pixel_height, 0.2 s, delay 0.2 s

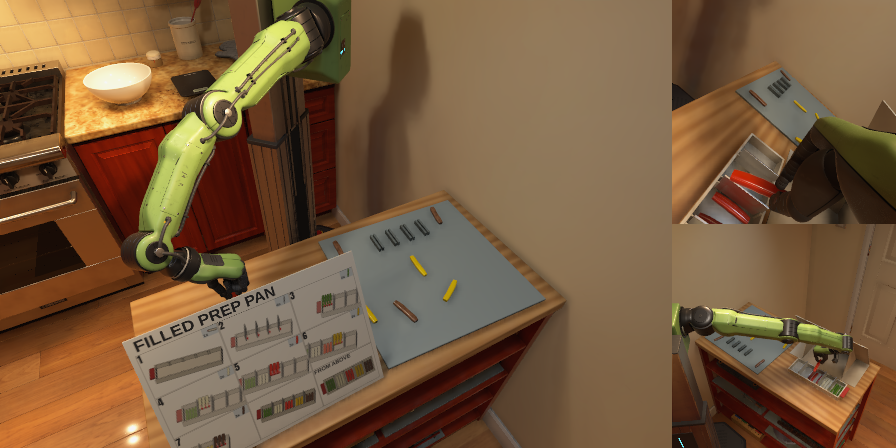R -228 684 500, 9 99 -5, 88 -5 47, 1, tips 15 34 125, 16 55 126, 6 44 68, -10 41 60. Base. Camera 830, -1 69 72, 100 1 0

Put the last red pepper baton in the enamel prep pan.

R235298121491502496499t501507498i501493498m500500500r500500500 B500500500
